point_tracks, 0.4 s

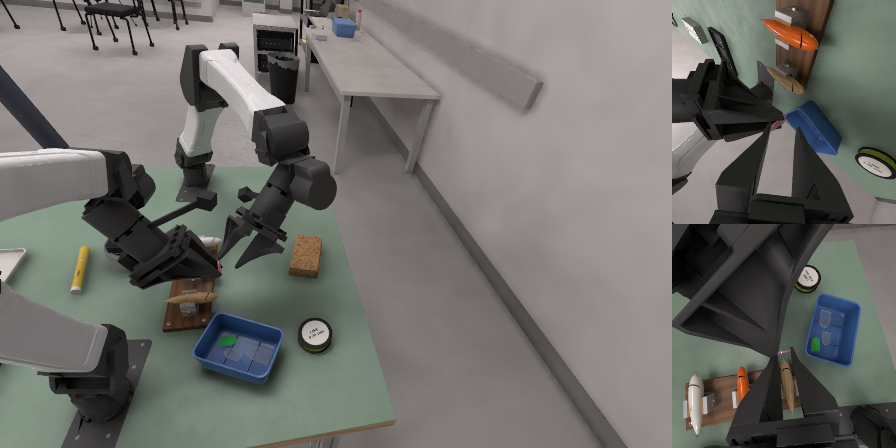R -211 78 576, 50 68 54, 22 51 -83, 18. L -188 61 587, -51 86 -10, 73 49 48, 32. Camera 567, 11 -76 -64
0: (160.6, 221.1, 0.511)
1: (215.3, 261.3, 0.592)
2: (213.5, 274.6, 0.560)
10: (265.0, 200.1, 0.599)
11: (242.1, 263.6, 0.599)
12: (216.3, 250.8, 0.574)

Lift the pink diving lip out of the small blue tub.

0: (161.4, 223.3, 0.514)
1: (215.7, 263.0, 0.594)
2: (213.9, 276.2, 0.564)
10: (265.1, 200.0, 0.599)
11: (242.2, 263.5, 0.599)
12: (216.3, 250.7, 0.574)
